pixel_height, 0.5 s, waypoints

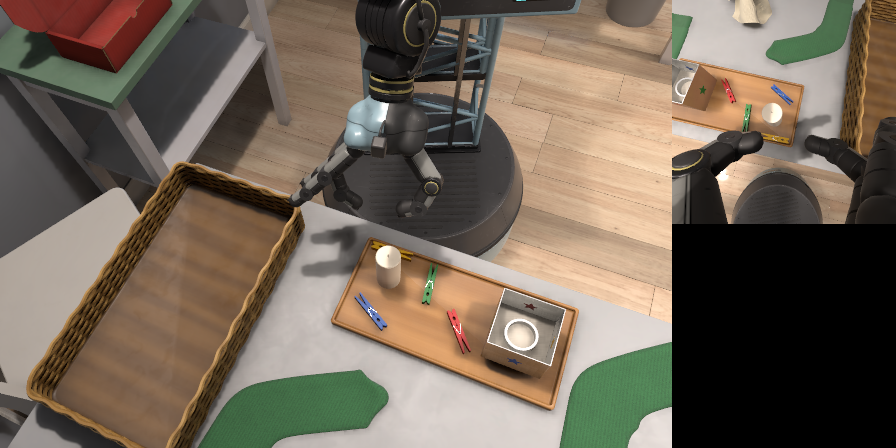R 2 738 444, -12 86 -50, -97 0 24, 50, tips 0 -37 160, 30 122 159, 0 36 161, -30 122 159. Camera 889, -7 87 49, 100 9 0

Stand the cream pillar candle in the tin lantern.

R386254087500500500500t500500501i500504496m500500500r500504496
